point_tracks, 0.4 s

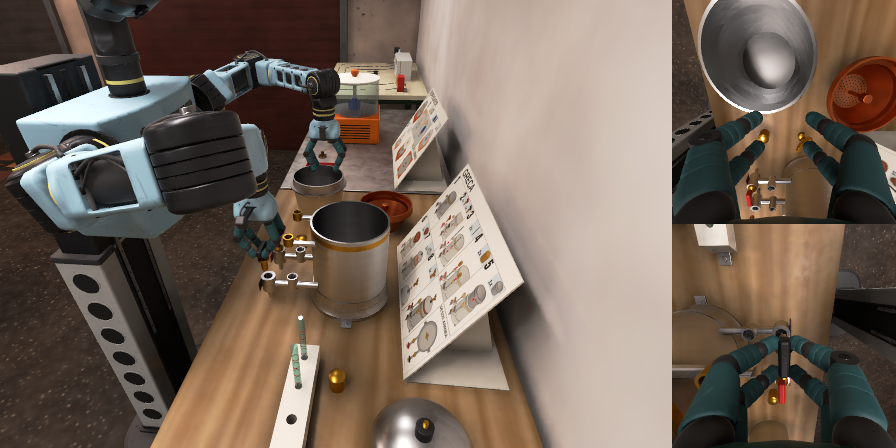R -158 50 788, 1 84 54, -99 -5 10, 7, tips 19 -11 130, 19 12 130, -19 12 131, -19 -12 130. L -29 -170 1054, 2 84 54, 99 4 -10, 44, tips 19 30 131, 19 -30 131, -19 -30 131, -19 30 131. Base. Camera 634, -2 -84 -55
0: (253.3, 196.8, 0.723)
1: (267.1, 246.7, 0.786)
2: (254.6, 246.0, 0.789)
3: (0.019, -0.011, 0.130)
4: (0.019, 0.012, 0.130)
5: (-0.019, 0.012, 0.131)
6: (-0.019, -0.012, 0.130)
10: (323.3, 121.9, 0.988)
11: (335.9, 163.8, 1.050)
12: (313.8, 163.2, 1.057)
13: (0.019, 0.030, 0.131)
14: (0.019, -0.030, 0.131)
15: (-0.019, -0.030, 0.131)
16: (-0.019, 0.030, 0.131)
base: (0.000, 0.000, 0.000)

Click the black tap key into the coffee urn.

0: (253.2, 198.5, 0.725)
1: (265.4, 247.7, 0.790)
2: (256.3, 247.2, 0.792)
3: (0.019, 0.004, 0.123)
4: (0.019, -0.012, 0.117)
5: (-0.019, -0.012, 0.117)
6: (-0.019, 0.011, 0.118)
10: (323.3, 121.9, 0.988)
11: (335.9, 163.8, 1.050)
12: (313.7, 163.2, 1.056)
13: (0.019, 0.030, 0.132)
